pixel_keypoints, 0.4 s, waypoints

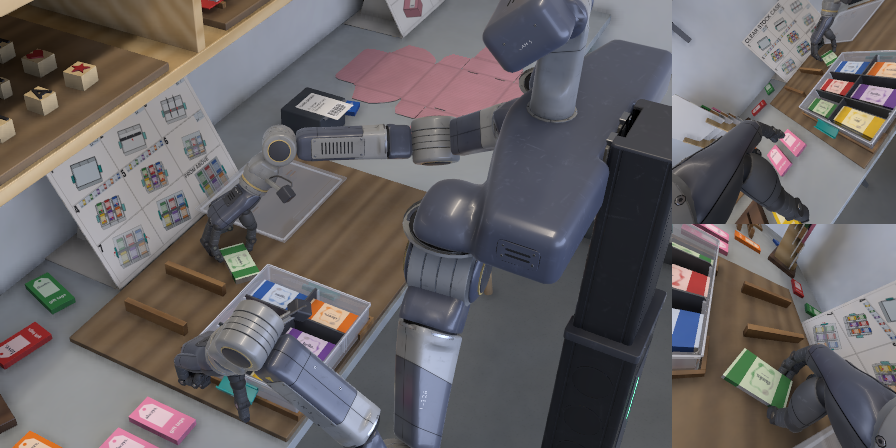R -205 51 1813, 0 79 62, -91 26 -33, 46, tips 15 15 124, 23 75 125, 7 75 125, -10 40 62, -21 39 56. L -168 241 1332, 0 79 61, 65 47 -60, 96, tips 15 12 123, 23 -105 125, 6 -107 125, -10 -40 67, -21 -39 59. Base. Camera 1188, 0 -79 -62

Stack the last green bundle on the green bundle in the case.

R390445485407513485383524487t501512499i499494499m500494499r500500497l500500498 Lt500500501i500498499r500500500l500500500 B500500500
